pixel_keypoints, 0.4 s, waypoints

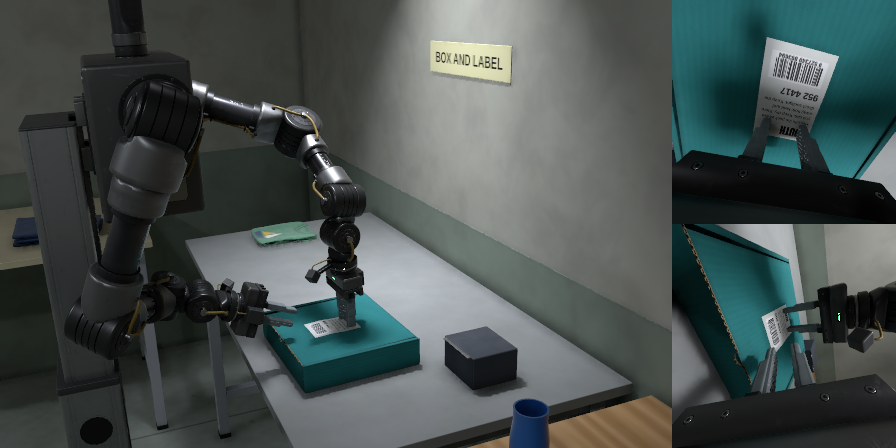R -107 208 1551, 87 22 44, 31 -94 -15, 20. L 26 220 1622, 8 94 32, -39 -26 88, 37. Base. Camera 781, -4 -95 -30

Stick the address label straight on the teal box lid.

R400612475447641476454612475 L506570501505633501515646501 B500500500
